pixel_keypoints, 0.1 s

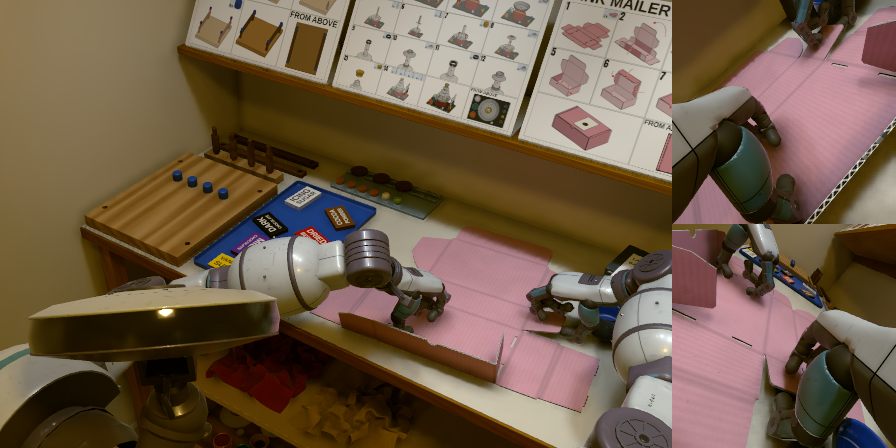R 428 202 1497, -18 71 68, -76 -54 36, 16, tips 24 33 133, 25 84 135, 8 54 93. L 165 206 1504, 3 82 57, -76 39 -52, 26, tips 24 -26 133, 25 -90 135, 8 -54 93. Base. Camera 1852, 0 -82 -57

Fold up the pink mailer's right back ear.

R731581503714646504696627504t500500500i500500500m500500499 L583595510571673508589656510t498499503i499496503m500500500 B500500500
